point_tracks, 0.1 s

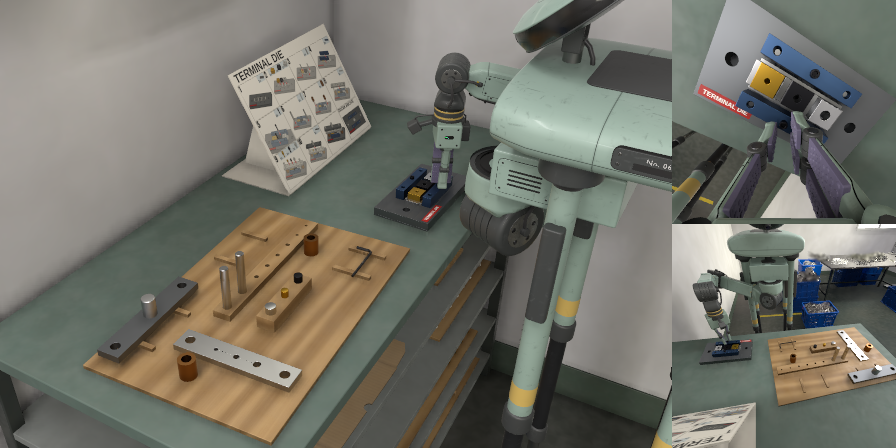R 236 -102 1621, -1 84 54, 2 -54 84, 16. Base. Camera 1707, 1 -84 -54
0: (446.2, 128.2, 1.556)
1: (441.8, 181.2, 1.606)
2: (440.2, 173.3, 1.636)
base: (0.000, 0.000, 0.000)

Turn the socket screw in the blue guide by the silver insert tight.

0: (445.5, 127.5, 1.559)
1: (445.1, 180.1, 1.610)
2: (435.6, 173.1, 1.637)
